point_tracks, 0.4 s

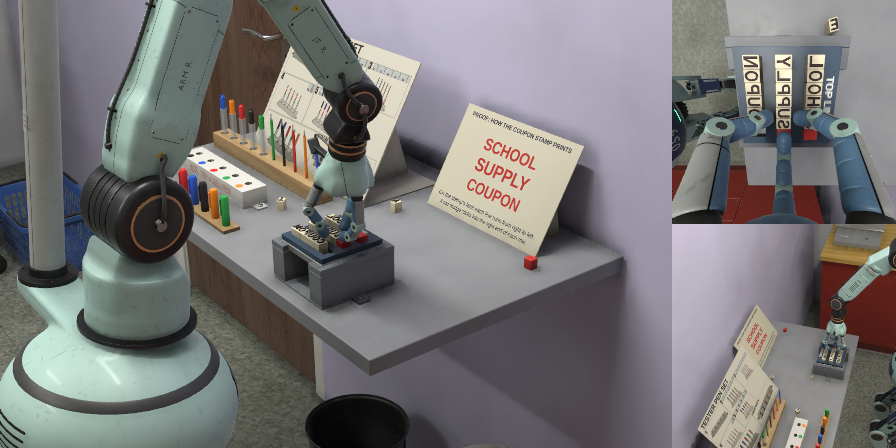R 5 11 1757, -8 82 57, 99 3 10, 23, tips 0 -22 146, 18 10 146, -13 7 143. Base. Camera 868, -4 -90 -43
0: (344.1, 167.6, 1.689)
1: (324.9, 229.2, 1.755)
2: (350.7, 229.8, 1.759)
3: (0.000, -0.022, 0.146)
4: (0.018, 0.010, 0.146)
5: (-0.013, 0.007, 0.143)
base: (0.000, 0.000, 0.000)

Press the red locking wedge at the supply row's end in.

0: (343.6, 163.5, 1.687)
1: (319.3, 225.4, 1.752)
2: (355.1, 226.1, 1.758)
4: (0.020, 0.012, 0.147)
5: (-0.033, 0.019, 0.152)
